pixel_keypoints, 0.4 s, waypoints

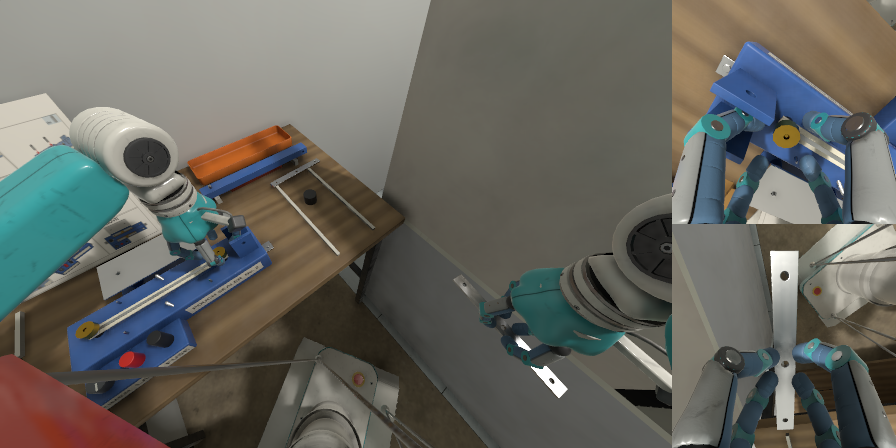R 233 138 304, 1 57 82, -96 -21 16, 20, tips 0 -14 122, 19 0 123, 0 19 123, -16 0 123. L -223 43 414, 0 58 81, 49 71 -51, 46, tips 0 30 123, 29 0 123, 0 -29 123, -29 0 123. Base. Head 20 55. Camera 454, 0 -57 -82

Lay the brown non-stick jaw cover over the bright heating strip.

R750610499680653504660645495t500508496i487500494m500487494r513500494 L330366517378468518361439508t500502500i502500500m500498500r498500500 B500500500
